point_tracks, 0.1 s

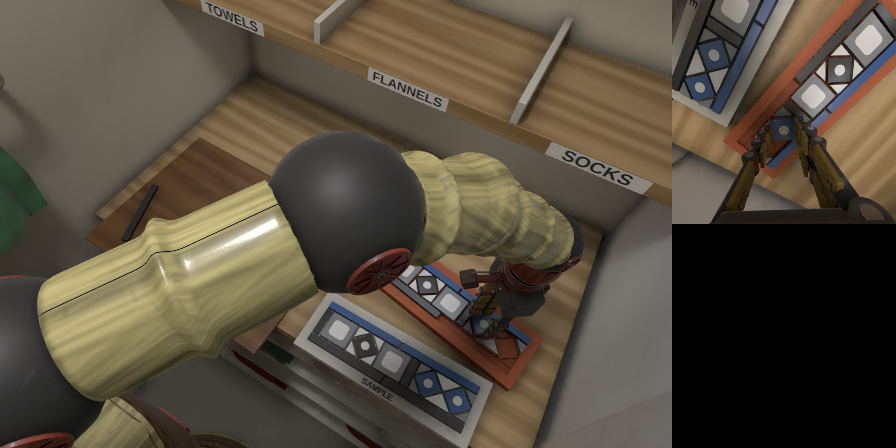R 278 178 847, -4 56 83, -5 -83 56, 35. Base. Camera 845, 3 -56 -83
0: (508.3, 291.1, 0.747)
1: (489.0, 333.7, 0.832)
2: (482.0, 305.4, 0.862)
base: (0.000, 0.000, 0.000)

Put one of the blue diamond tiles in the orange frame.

0: (507.2, 293.4, 0.754)
1: (487.9, 334.8, 0.839)
2: (481.4, 308.0, 0.868)
